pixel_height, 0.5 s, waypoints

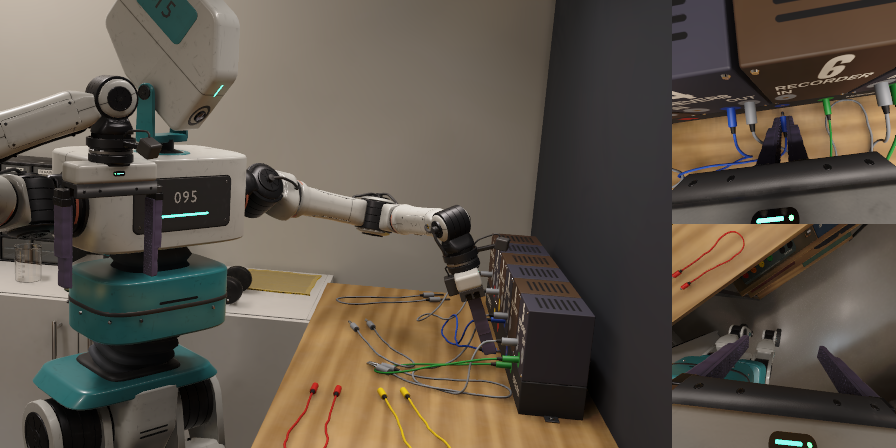R -318 308 1174, 0 100 0, -71 0 -70, 128. L 335 508 1544, 37 93 -4, -10 0 -99, 10. Base. Camera 552, 1 18 98, 100 -6 0

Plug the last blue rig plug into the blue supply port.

R109272244 L497345045499500496490 B500500500
